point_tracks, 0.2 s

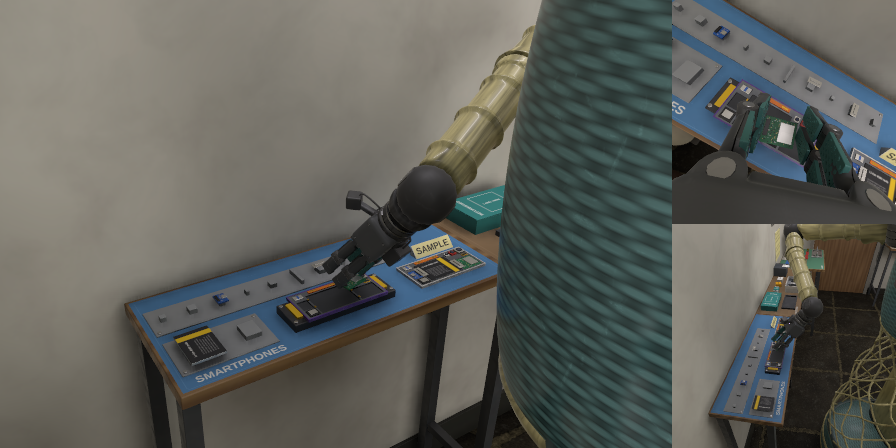R 20 72 1076, -48 49 72, 67 -33 67, 45. Camera 636, 2 -89 -46
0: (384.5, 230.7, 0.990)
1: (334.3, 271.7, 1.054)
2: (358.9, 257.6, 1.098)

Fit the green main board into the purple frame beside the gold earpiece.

0: (390.4, 233.2, 0.994)
1: (344.1, 270.1, 1.070)
2: (370.1, 258.8, 1.105)
